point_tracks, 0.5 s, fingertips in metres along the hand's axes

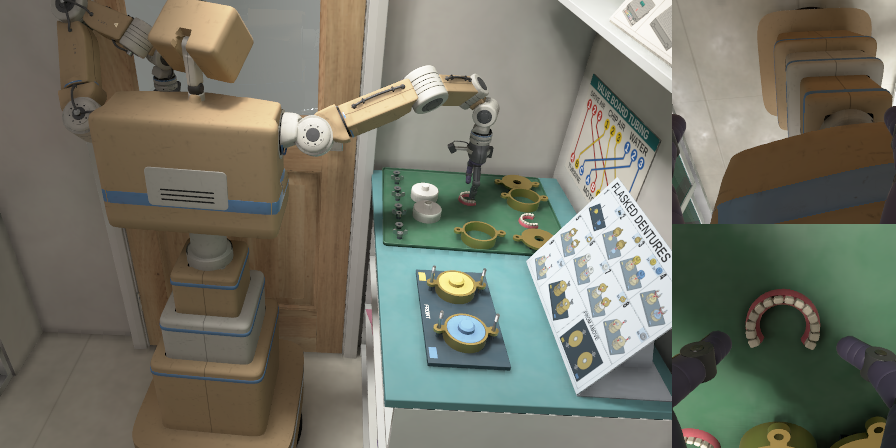R 396 -109 1665, -4 82 57, 7 -56 82, 69, tips 0 -43 146, 0 43 147. L -455 -240 1578, -4 82 57, 100 8 -3, 126, tips 0 75 146, 0 -74 147. Base. Camera 895, 4 -82 -57
0: (477.1, 149.4, 1.597)
1: (471.4, 193.8, 1.628)
2: (467.5, 178.3, 1.702)
3 thumb: (0.000, -0.043, 0.146)
4 index: (0.000, 0.043, 0.147)
10: (166.5, 96.2, 1.509)
11: (197.8, 138.9, 1.575)
12: (146.1, 135.1, 1.580)
13 thumb: (0.000, 0.075, 0.146)
14 index: (0.000, -0.074, 0.147)
base: (0.000, 0.000, 0.000)

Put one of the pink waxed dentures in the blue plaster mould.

0: (475.3, 158.7, 1.613)
1: (469.8, 202.5, 1.644)
2: (466.0, 186.8, 1.717)
10: (166.6, 96.2, 1.509)
11: (197.9, 138.8, 1.575)
12: (146.3, 135.1, 1.580)
